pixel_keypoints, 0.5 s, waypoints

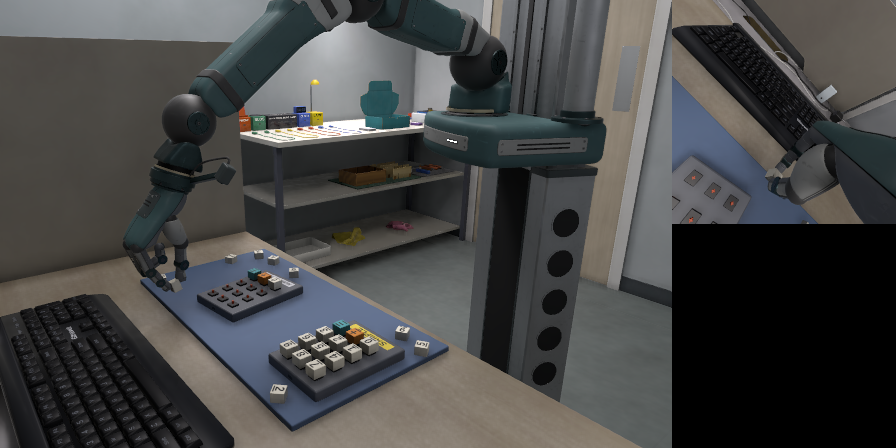R -248 83 757, 18 86 48, -74 44 -51, 2, tips 15 33 124, 16 57 126, 7 44 68. Camera 365, 0 -95 -30

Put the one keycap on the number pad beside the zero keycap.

R339481546393574481384582502t501506498i501493497m500500500
